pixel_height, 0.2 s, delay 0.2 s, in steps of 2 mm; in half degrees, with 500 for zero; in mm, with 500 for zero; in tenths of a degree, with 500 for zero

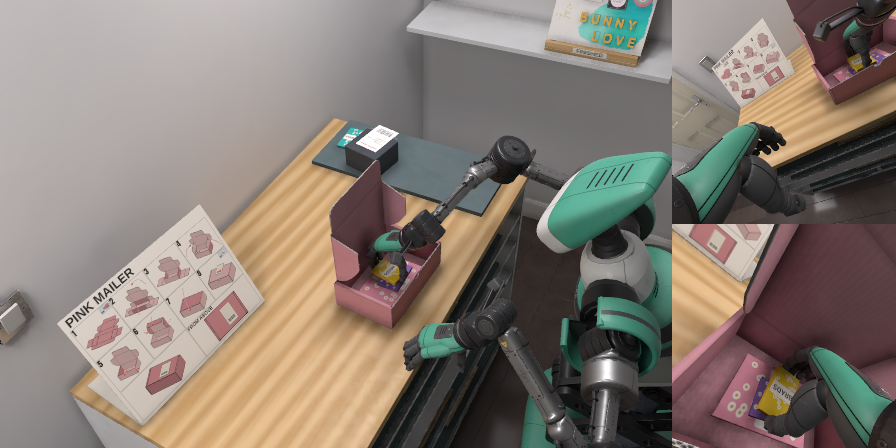R 24 1263 1152, 0 100 0, -79 0 61, 70, tips 15 6 125, 21 91 125, 4 90 125, -12 90 122, -27 86 110. L 108 1156 802, 0 100 0, 93 0 -37, 77, tips 15 -1 125, 21 -93 126, 4 -93 125, -12 -93 121, -28 -95 107. Base. Camera 2173, -6 69 72, 100 8 0

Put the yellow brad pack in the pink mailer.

R388273449500500500502t500499500i500501500m500501500r500501500l500501500 L437360508t500500500i499501500r500500500l500500500 B500500500
